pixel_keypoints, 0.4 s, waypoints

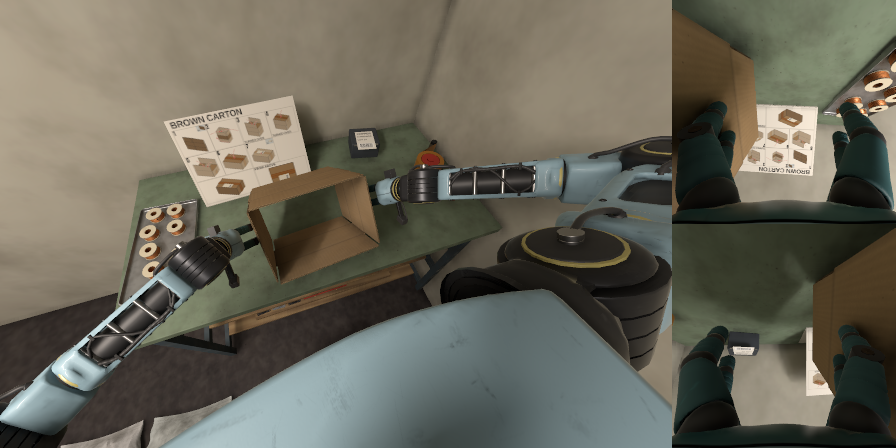R 115 -94 684, -31 -7 95, -91 32 -27, 112, tips 19 -66 131, 19 65 132, -19 67 132, -19 -66 131. L -268 39 598, -18 -11 98, -94 31 -14, 112, tips 19 66 131, 19 -67 130, -19 -66 131, -19 66 131. Base. Head -28 57. Camera 695, 0 -54 -84

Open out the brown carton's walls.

R554422484556443487517458485t500500500i500510495m500515492r500500500 L376497498373524502422500495t500500501i500486493m500491496 B500500500
